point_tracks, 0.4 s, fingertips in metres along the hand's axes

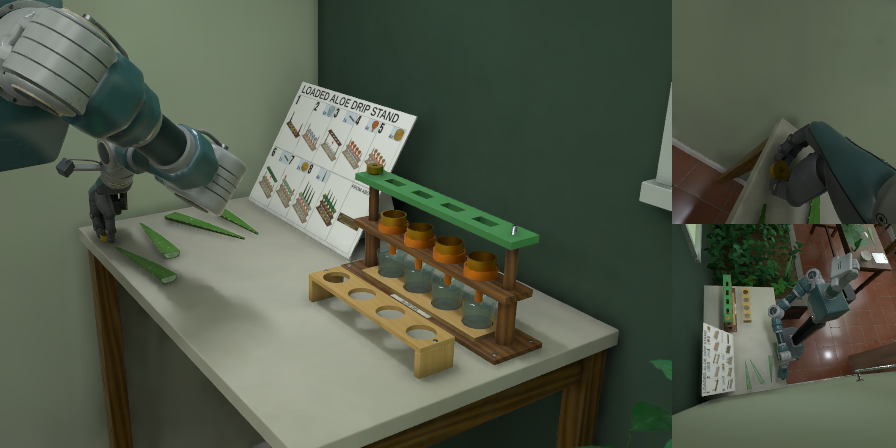R -463 17 1586, 0 94 34, -55 -29 79, 23, tips 15 22 125, 24 59 126, 6 61 125, -10 41 58, -21 40 53. Base. Camera 595, 1 -94 -35
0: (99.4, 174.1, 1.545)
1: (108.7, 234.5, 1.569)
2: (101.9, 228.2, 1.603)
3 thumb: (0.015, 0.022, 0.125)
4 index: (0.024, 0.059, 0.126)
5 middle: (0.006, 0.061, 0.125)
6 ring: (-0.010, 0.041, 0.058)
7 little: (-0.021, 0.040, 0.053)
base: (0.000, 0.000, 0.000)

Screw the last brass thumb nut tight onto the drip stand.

0: (105.0, 154.7, 1.521)
1: (113.1, 215.2, 1.551)
2: (108.6, 211.3, 1.573)
3 thumb: (0.016, 0.030, 0.123)
4 index: (0.023, 0.054, 0.124)
5 middle: (0.006, 0.057, 0.123)
6 ring: (-0.011, 0.042, 0.057)
7 little: (-0.021, 0.041, 0.052)
